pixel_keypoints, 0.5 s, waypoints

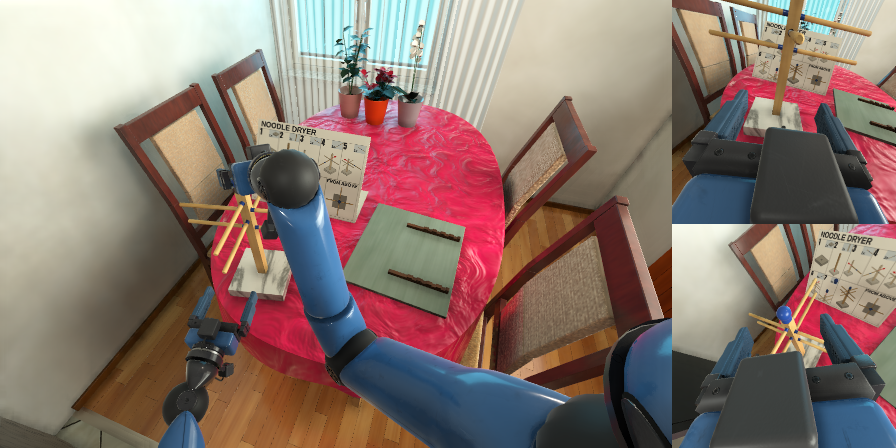R -163 -100 586, -46 -19 86, 87 -26 41, 94. L -240 166 708, 12 -71 70, 99 8 -9, 94. Base. Head -14 45. Camera 782, 0 -71 -70

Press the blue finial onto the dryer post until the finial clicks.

R432426499383429498442412499 L374685497419612498371604497 B500500500
